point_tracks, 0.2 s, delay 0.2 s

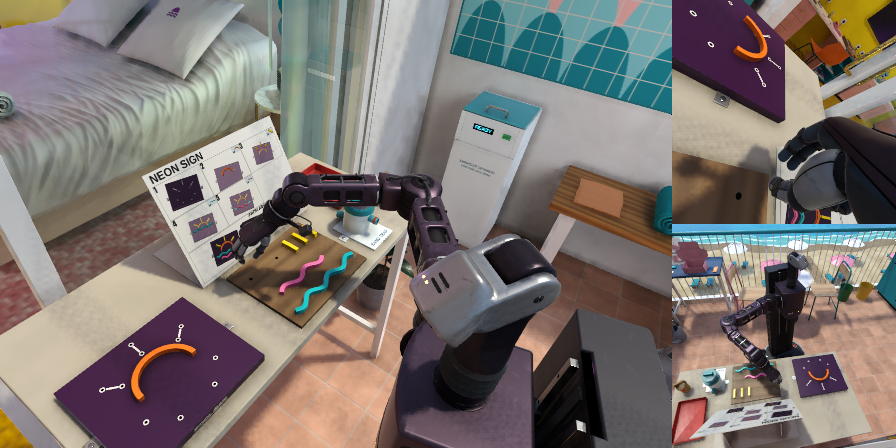R -191 74 999, -15 65 75, -89 24 -38, 19, tips 14 39 102, 18 71 105, 4 71 106, -7 27 56, -16 28 53. Base. Camera 812, 8 -77 -64
0: (254.5, 221.2, 0.909)
1: (262.2, 252.0, 1.006)
2: (246.2, 256.5, 0.991)
3: (0.014, 0.039, 0.102)
4: (0.018, 0.071, 0.105)
5: (0.004, 0.071, 0.106)
6: (-0.007, 0.027, 0.056)
7: (-0.016, 0.028, 0.053)
base: (0.000, 0.000, 0.000)

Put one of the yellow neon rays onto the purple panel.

0: (287.2, 206.3, 0.997)
1: (289.5, 231.3, 1.102)
2: (277.4, 238.4, 1.083)
3: (0.013, 0.039, 0.102)
4: (0.017, 0.071, 0.105)
5: (0.004, 0.070, 0.106)
6: (-0.008, 0.027, 0.057)
7: (-0.016, 0.028, 0.052)
